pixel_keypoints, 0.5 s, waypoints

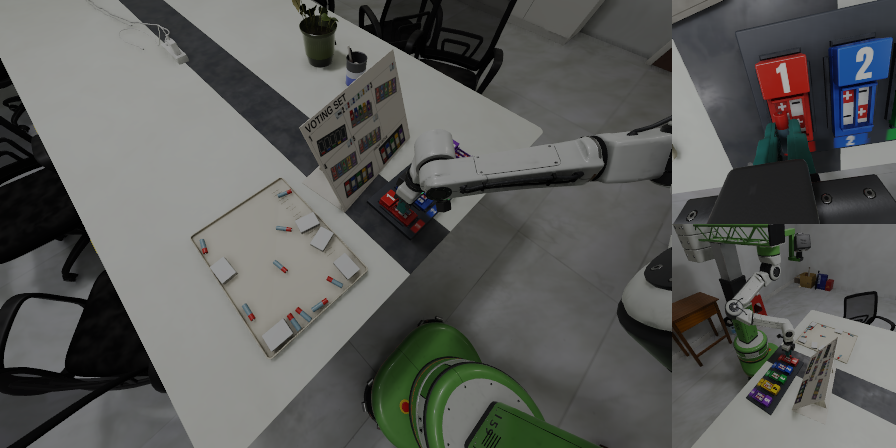R 203 -53 668, 0 42 91, 73 -62 29, 12. Base. Head -42 65. Camera 657, 0 -42 -91

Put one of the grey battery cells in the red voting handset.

R578440517563477517567471511 B500500500 E500499
